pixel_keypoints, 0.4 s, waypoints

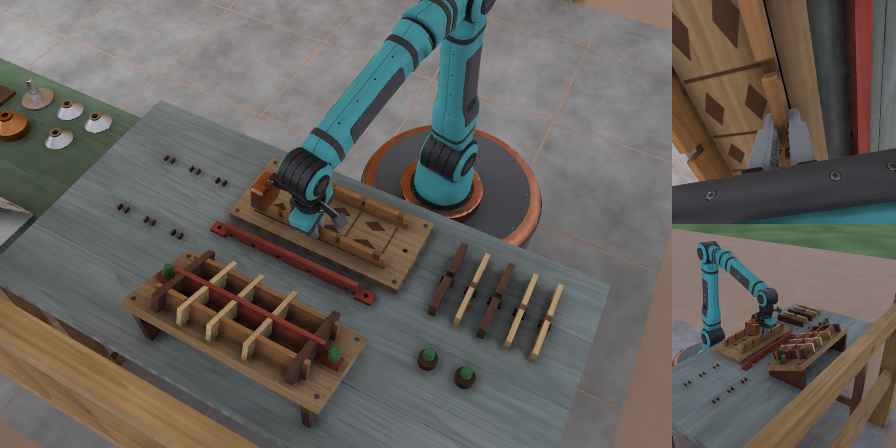R -43 12 1372, 8 48 87, -48 79 -39, 11. Camera 1175, 0 -59 -81

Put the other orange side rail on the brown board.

R474467502481503500476514503
